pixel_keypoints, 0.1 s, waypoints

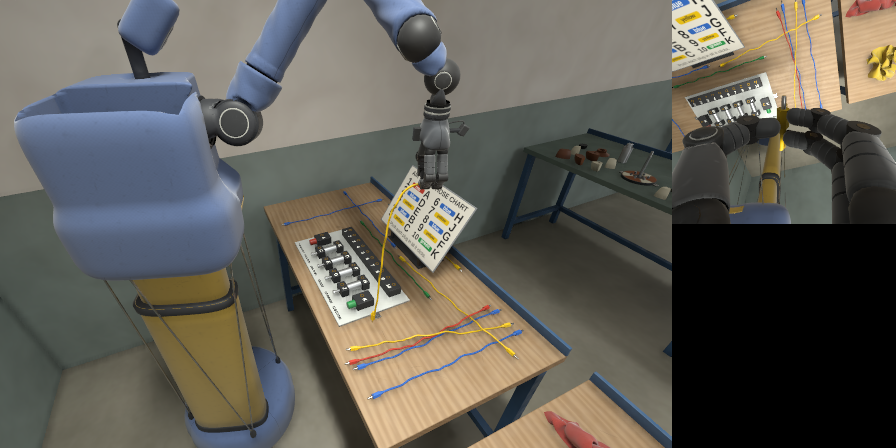R 240 -107 891, 2 82 57, 6 56 -82, 5, tips 0 -16 159, 15 12 160, -15 10 160. Base. Camera 1847, -2 -82 -57

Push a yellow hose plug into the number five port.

R594373500587436496589440503t500508495i500492496m500494496 B500500500
